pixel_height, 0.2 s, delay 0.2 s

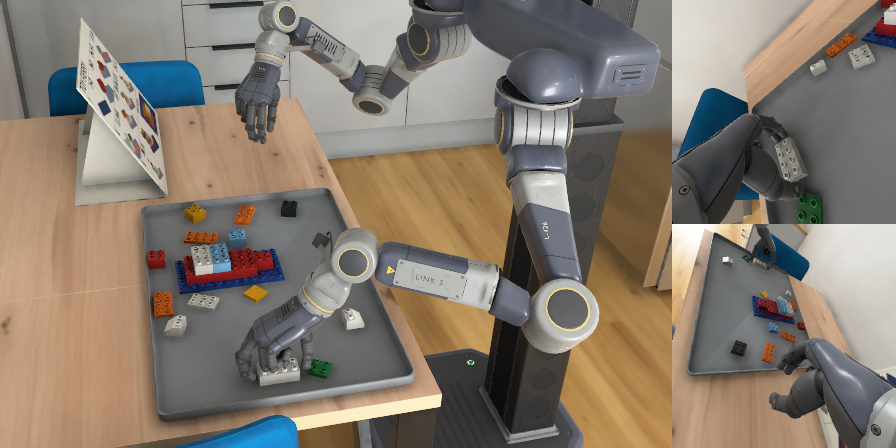R -133 765 1544, 0 100 0, -36 0 -93, 36, tips 15 21 124, 23 73 126, 6 72 126, -10 40 66, -21 39 60. L -72 880 956, 0 100 0, 97 0 23, 72, tips 15 -3 124, 24 -91 125, 6 -90 125, -10 -40 66, -22 -39 60. Base. Camera 907, 1 54 84, 100 -2 0

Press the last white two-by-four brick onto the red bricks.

R264131142500500500499t500500500i500500500m500500500r500500500l500500500 L277365026500500500474t500491500i500510500m500509500r500500501l500500500
